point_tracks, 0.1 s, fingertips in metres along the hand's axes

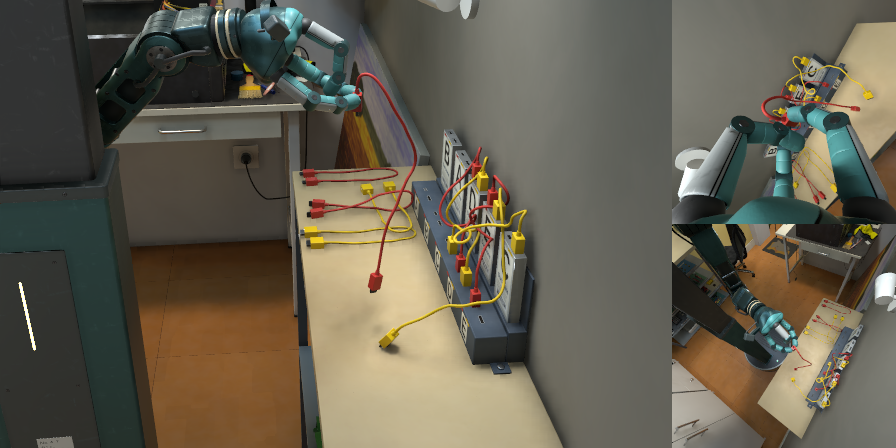R 22 -167 1042, 86 48 16, -49 74 46, 12, tips 0 15 119, 12 7 150, -12 7 150. Base. Camera 688, 0 -88 -48
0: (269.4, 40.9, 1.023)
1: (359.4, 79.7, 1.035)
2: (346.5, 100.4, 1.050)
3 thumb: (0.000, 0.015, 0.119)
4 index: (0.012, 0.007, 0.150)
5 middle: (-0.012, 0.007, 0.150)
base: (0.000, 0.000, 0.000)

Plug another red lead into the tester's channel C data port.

0: (269.3, 40.9, 1.023)
1: (356.8, 83.6, 1.037)
2: (348.8, 96.5, 1.047)
4 index: (-0.009, -0.005, 0.136)
5 middle: (0.009, -0.005, 0.136)
